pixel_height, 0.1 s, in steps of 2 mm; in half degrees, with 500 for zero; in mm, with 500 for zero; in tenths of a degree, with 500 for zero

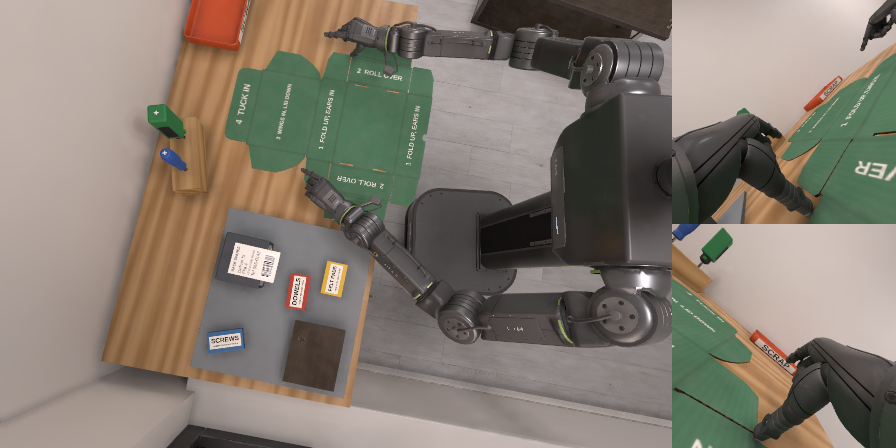R 31 1003 632, -59 78 18, -75 -62 22, 59, tips 12 -10 103, 13 87 104, 5 37 63, -8 33 56, -18 33 50. L -36 1004 238, -45 79 41, 58 61 -54, 58, tips 11 8 104, 13 -89 104, 5 -37 62, -8 -34 56, -17 -32 50. Base. Camera 1865, 2 99 13, 100 -2 0

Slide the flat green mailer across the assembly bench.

R349048430500500500503t501496499i501502500m500500500r500500500l500500500 L325187429500500500507t503507498i501500500m500500500r500500501l499500501 B500500500
